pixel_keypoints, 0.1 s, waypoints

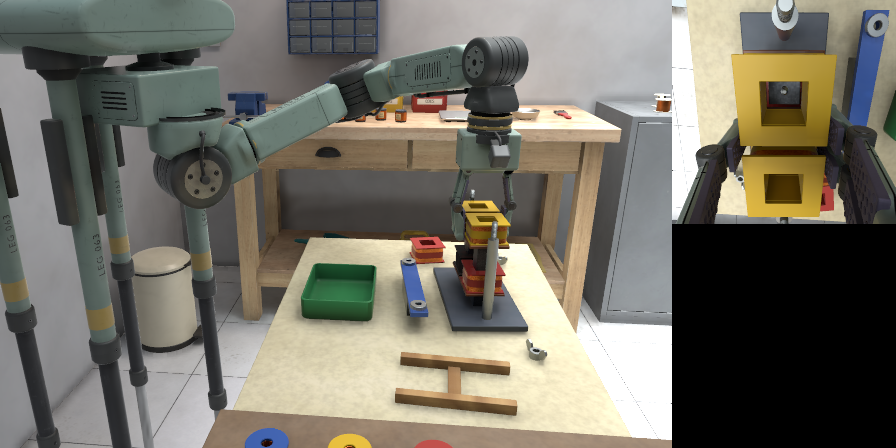R 226 2 878, 1 94 34, -100 0 3, 57. Base. Camera 429, -1 -94 -33

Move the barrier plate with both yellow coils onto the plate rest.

R652325470669445472622445471 B500500500
